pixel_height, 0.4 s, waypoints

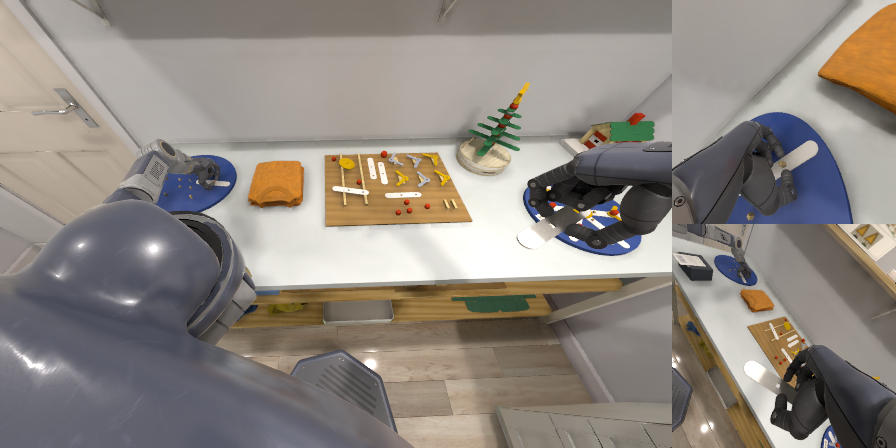R 283 233 174, -1 100 0, -47 0 88, 10, tips 17 29 107, 18 63 108, 6 45 64, -10 42 58, -22 42 53. L -449 576 617, 0 100 0, -11 0 -99, 10, tips 17 -29 107, 18 -63 108, 6 -45 65, -10 -42 57, -22 -41 52. Base. Head 32 53. Camera 585, 0 80 60, 100 0 0

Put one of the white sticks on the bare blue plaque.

R553223351500500500490t500502498i501494497m500500500r500500500l500500500 L214183007500500500496t500498499i500502500m500500500r500500500l500500500 B500500500
